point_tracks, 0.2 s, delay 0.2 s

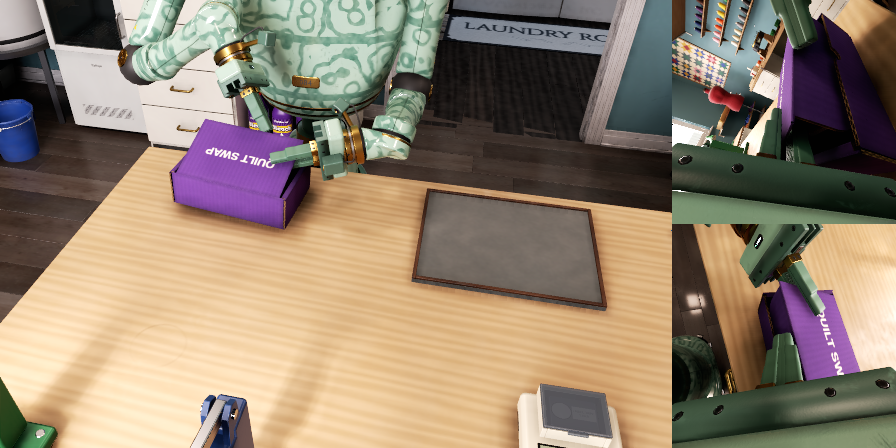R -132 -182 1161, 42 91 3, -29 17 -94, 0. L -104 -113 1117, -98 20 -3, 9 55 83, 7. Base. Camera 1588, 1 -78 -63
0: (236.7, 65.5, 1.157)
1: (266.2, 124.6, 1.170)
2: (261.9, 124.8, 1.151)
10: (342.5, 146.5, 1.120)
11: (278.0, 164.6, 1.128)
12: (275.5, 154.8, 1.106)
base: (0.000, 0.000, 0.000)

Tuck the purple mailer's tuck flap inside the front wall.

0: (222.9, 56.1, 1.111)
1: (255.2, 117.0, 1.145)
2: (250.3, 119.4, 1.128)
10: (343.7, 148.0, 1.123)
11: (279.2, 165.1, 1.130)
12: (277.2, 157.9, 1.114)
